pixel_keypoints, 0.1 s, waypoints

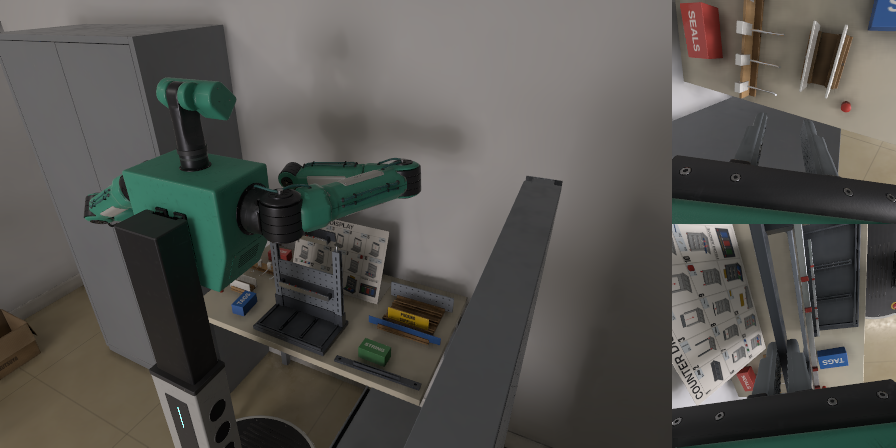R -120 10 1562, 12 80 59, -48 57 -67, 8. L -456 104 1869, 21 67 71, -46 71 -54, 36. Base. Camera 1149, -4 -88 -48

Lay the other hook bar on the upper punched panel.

R461470504466510501464514506 L380507500388543500396528500 B500500500
